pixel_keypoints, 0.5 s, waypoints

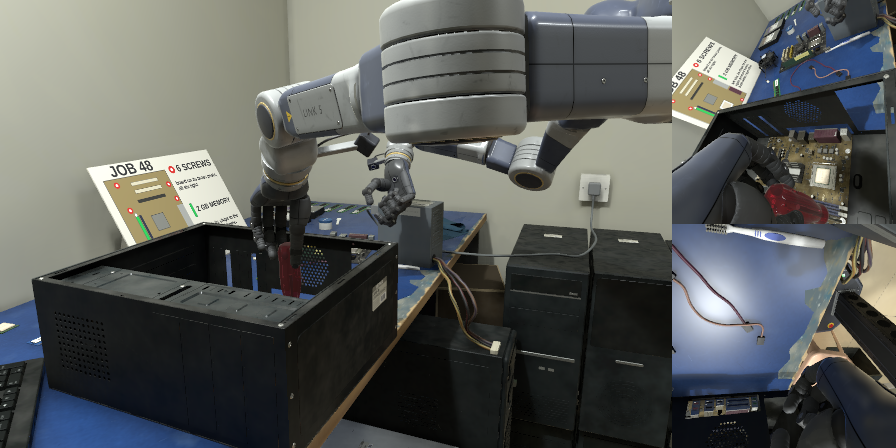R 75 -29 1127, -64 41 -65, 51 86 4, 8, tips 18 31 106, 18 63 108, 7 44 74, -10 40 66, -21 39 59. L -63 45 779, 0 97 24, 24 23 -94, 22, tips 16 -30 124, 22 -65 125, 4 -68 125, -12 -59 120, -28 -65 109. Base. Camera 411, -2 -97 -24

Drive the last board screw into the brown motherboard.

R566448501530469500539489501t500500500i501499500m500500500r500500500l500500500 L452425497449550510461543486t503463483i498518494m501518492r500499501l500499500 B500500501
